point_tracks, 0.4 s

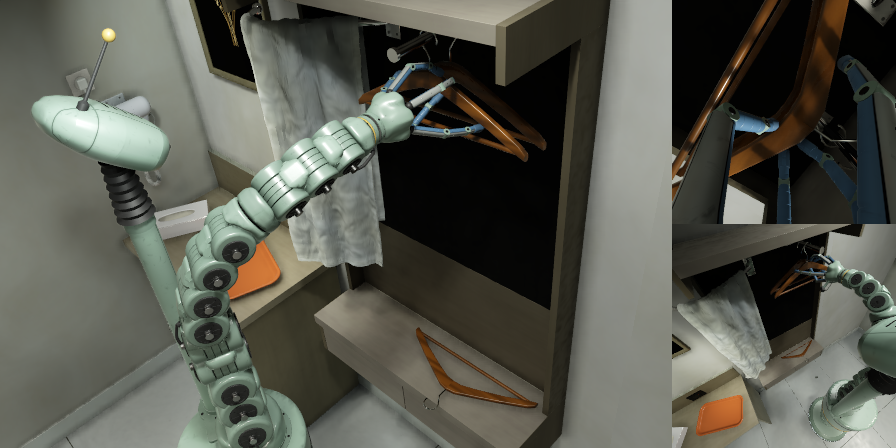R 206 -267 1202, 71 -49 51, 10 -65 -76, 30, tips 0 -20 190, 103 -33 189, 14 19 190, -11 16 190, -103 -33 189. Camera 1503, -15 -79 -59
0: (400.8, 109.4, 1.141)
1: (438.7, 95.3, 1.221)
2: (444.6, 74.5, 1.184)
3: (0.000, -0.020, 0.190)
4: (0.103, -0.033, 0.189)
5: (0.014, 0.019, 0.190)
6: (-0.011, 0.016, 0.190)
7: (-0.103, -0.033, 0.189)

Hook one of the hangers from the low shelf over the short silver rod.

0: (403.8, 109.4, 1.146)
1: (442.2, 91.9, 1.220)
2: (446.3, 77.6, 1.194)
3: (-0.001, 0.021, 0.168)
5: (0.003, -0.012, 0.177)
6: (-0.004, -0.020, 0.175)
